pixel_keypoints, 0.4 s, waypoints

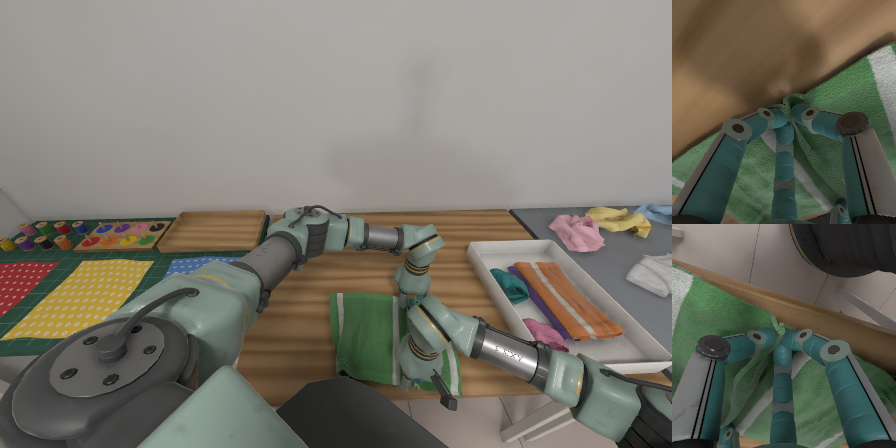R 171 353 585, 0 78 63, -98 -11 14, 2, tips 0 -17 146, 6 2 146, -4 0 146. L 206 227 740, 1 77 63, 99 10 -13, 3, tips 0 17 146, 4 -2 146, -7 -3 146. Base. Head 37 39. Camera 1441, 0 -77 -63

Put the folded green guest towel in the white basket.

R584688495579725495566721496t500516492i479490485m521489484 L576573495574613495563611496t500483492i479513483m522512484 B500500500 E500500
